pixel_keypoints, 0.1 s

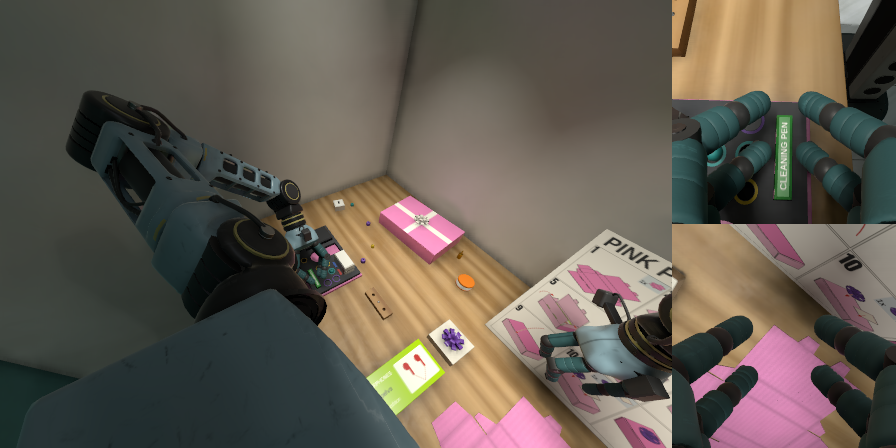R 396 248 382, 0 69 72, 94 24 -23, 36, tips 19 -26 131, 19 26 131, -19 26 131, -19 -26 131. L -54 134 582, 36 93 7, -86 36 -36, 16, tips 19 16 131, 19 -16 131, -19 -16 131, -19 16 131. Base. Head 60 46. Camera 564, 0 -69 -72

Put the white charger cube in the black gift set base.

R797685500713707498747724502t500501500i500500500m500500500r500500500 L461506486t500500500i500500500m500500500r500500500 B500500500 E499500
